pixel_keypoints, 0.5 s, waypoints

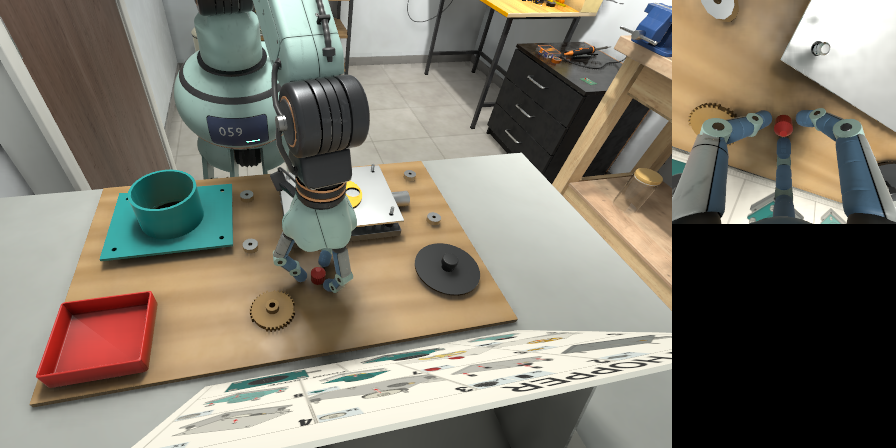R -26 70 555, -5 71 70, 98 -10 17, 33, tips 0 -24 146, 21 12 146, -21 12 146. Base. Camera 470, 5 -70 -71

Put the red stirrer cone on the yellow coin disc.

R483480500469571503494567498t500508500i493496500m507496500
